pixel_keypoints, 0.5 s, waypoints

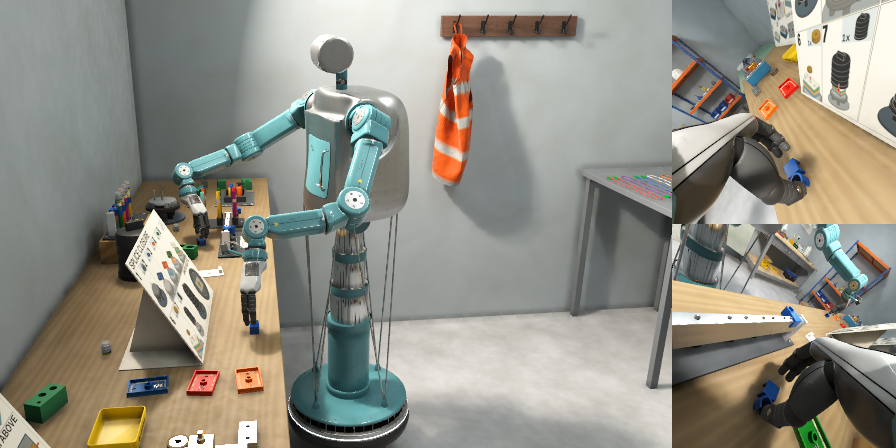R -485 31 2286, 0 95 30, 54 25 -80, 49, tips 15 15 124, 21 79 125, 4 78 125. L -222 235 1651, 0 95 31, -7 -31 95, 49, tips 15 -14 124, 21 -79 126, 4 -79 125. Base. Camera 1639, 0 -95 -31

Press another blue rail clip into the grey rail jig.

R364471504362515502368522506t500501500i500499500m500498500 L412569500415624502413643498t500500500i500500500m500500500 B500500500
